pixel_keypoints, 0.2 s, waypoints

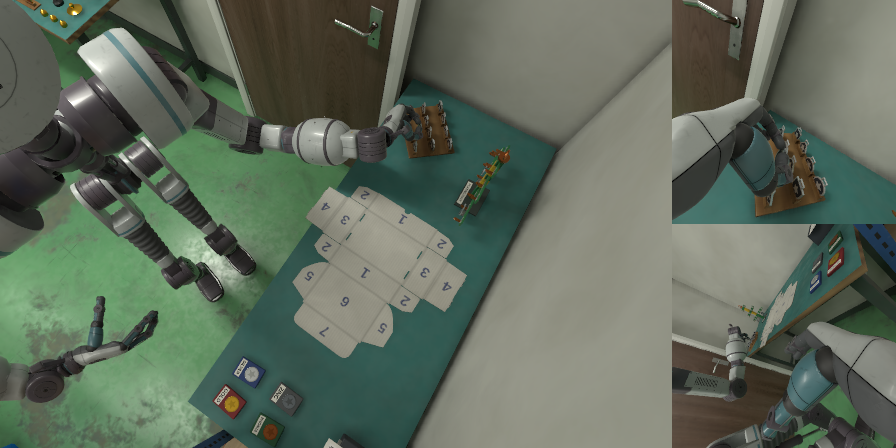R -590 240 1084, 25 -90 35, 93 32 16, 119, tips 21 -14 152, 30 130 154, 6 130 155. L 275 -318 1265, 79 11 61, 14 93 -35, 0, tips 24 -43 133, 27 -72 135, 9 -56 79. Base. Camera 1183, 0 -34 -94

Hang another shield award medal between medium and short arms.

R272690500t500500500i500500500m500500500 L565335466592358465591354462t501495498i501505497m500500500 B500500500
